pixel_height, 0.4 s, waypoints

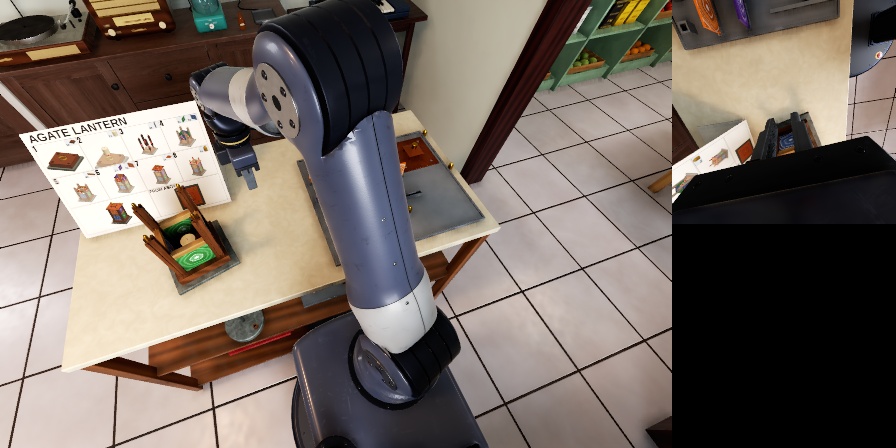R -198 518 459, 0 100 0, 44 0 -90, 22. Base. Camera 757, 0 84 55, 100 0 0

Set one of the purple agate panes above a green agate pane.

R300174170501509499500 B500500500
